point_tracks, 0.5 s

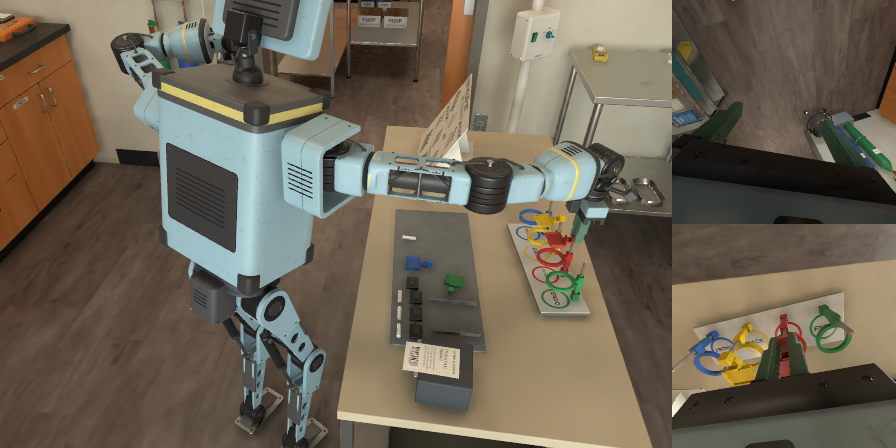R 599 28 1353, 0 80 60, -3 60 -80, 13. L -330 -422 1796, -11 66 75, -81 -50 32, 110. Base. Camera 992, -1 -80 -60
0: (589.7, 194.0, 1.281)
1: (574.2, 230.3, 1.366)
2: (578.5, 238.4, 1.340)
10: (233.8, 63.2, 1.707)
11: (220.2, 86.7, 1.817)
12: (249.7, 103.5, 1.775)
base: (0.000, 0.000, 0.000)

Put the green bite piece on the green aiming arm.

0: (589.5, 194.6, 1.282)
1: (572.9, 229.0, 1.373)
2: (579.3, 241.0, 1.334)
10: (234.0, 63.1, 1.706)
11: (220.3, 86.7, 1.816)
12: (249.8, 103.5, 1.775)
